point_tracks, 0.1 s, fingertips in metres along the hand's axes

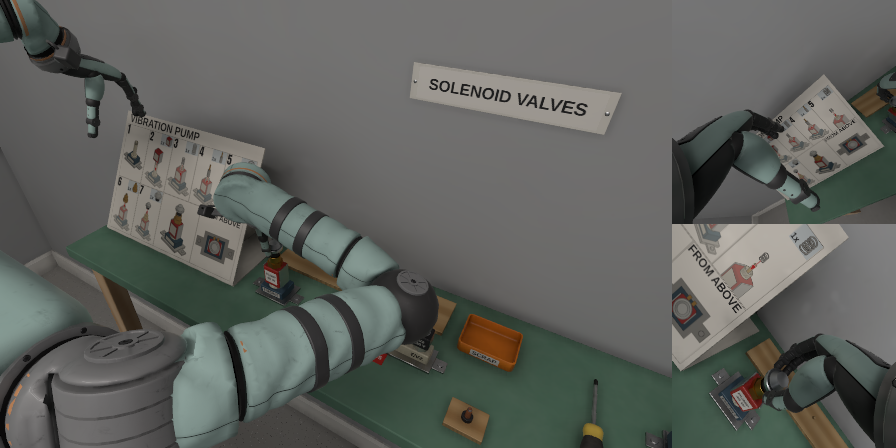R -122 40 789, -1 81 58, 33 -55 77, 29, tips 12 17 105, 20 58 105, 6 59 105. L -357 -169 657, -1 82 58, -34 54 -77, 81, tips 13 10 103, 18 -89 104, 3 -90 105. Base. Camera 617, 1 -81 -58
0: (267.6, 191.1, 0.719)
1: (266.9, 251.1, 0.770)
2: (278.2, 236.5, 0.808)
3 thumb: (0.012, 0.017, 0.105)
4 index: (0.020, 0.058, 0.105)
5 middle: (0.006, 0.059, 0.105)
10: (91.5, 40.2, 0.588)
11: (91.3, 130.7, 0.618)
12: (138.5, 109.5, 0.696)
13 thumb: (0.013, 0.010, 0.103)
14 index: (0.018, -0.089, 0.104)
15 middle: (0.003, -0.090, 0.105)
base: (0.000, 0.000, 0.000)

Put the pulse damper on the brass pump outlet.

0: (267.6, 191.0, 0.719)
1: (266.7, 251.4, 0.769)
2: (278.5, 236.0, 0.809)
3 thumb: (0.012, 0.016, 0.105)
4 index: (0.020, 0.060, 0.105)
5 middle: (0.006, 0.061, 0.105)
10: (91.4, 40.1, 0.588)
11: (91.2, 130.7, 0.618)
12: (138.4, 109.5, 0.696)
